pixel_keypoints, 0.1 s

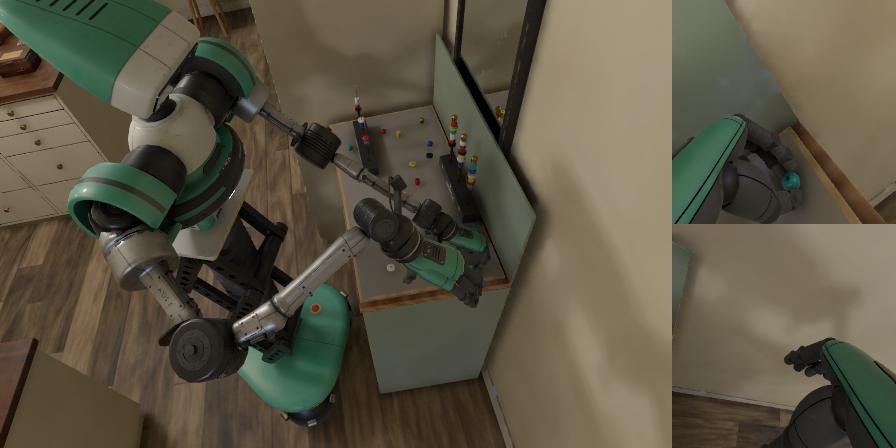R 192 109 782, 14 60 78, 96 10 -25, 96, tips 15 -12 123, 21 106 124, 4 106 125, -13 107 122, -28 104 102. L 374 117 1163, 23 73 65, -97 11 22, 14, tips 15 -29 125, 24 -58 125, 7 -58 125, -9 -40 66, -22 -39 59. Base. Camera 1865, -14 -60 -78

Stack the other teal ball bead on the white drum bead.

R607532500 L634513496631560495639559497t501494499i499500500m500501500r500500500l500500500 B500500500
